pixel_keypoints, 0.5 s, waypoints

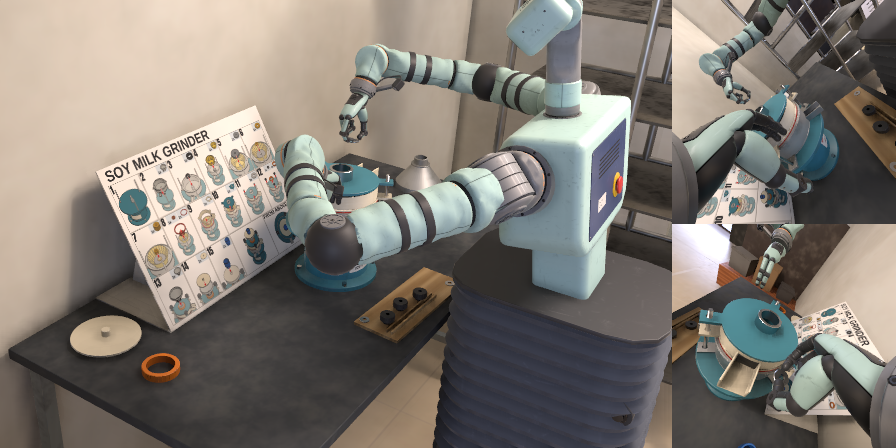R 45 -195 1890, 9 94 33, -72 29 -63, 9, tips 14 24 91, 15 52 92, 5 38 53. L -15 -29 1623, 2 80 60, -38 56 -74, 67, tips 12 0 105, 18 -79 106, 3 -79 106. Base. Camera 978, 5 -89 -46

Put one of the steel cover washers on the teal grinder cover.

R481310490489386484482388489t501509496i501492496m500500500 L491403500485494501499461499t500500500i500500500m500500500 B500500500
